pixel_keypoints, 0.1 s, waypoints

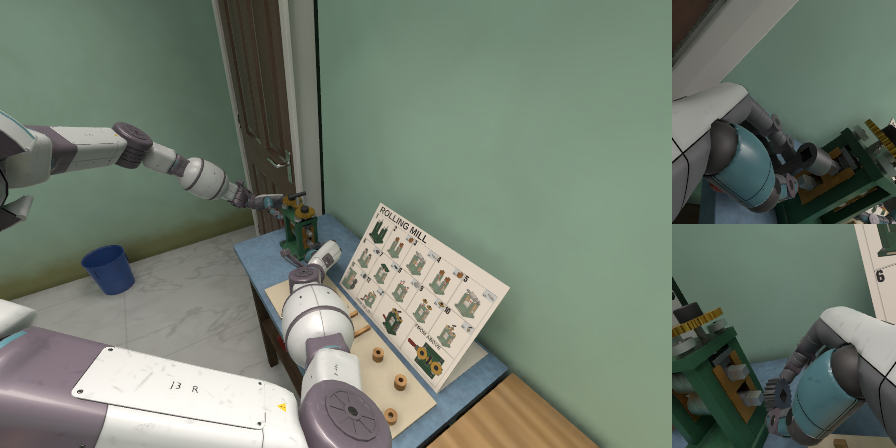R -62 89 1027, -31 -1 95, 84 -47 27, 21, tips 21 28 153, 23 83 154, 9 56 79. L -203 -35 1211, 52 60 -61, -85 30 -44, 12, tips 21 -40 153, 34 -72 155, 9 -73 155. Camera 721, -1 -83 -56

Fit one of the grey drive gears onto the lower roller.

R489541505476538507483533503t503527493i504476492m500500501 L437460499446486502452484498t504473490i497514495m500512494
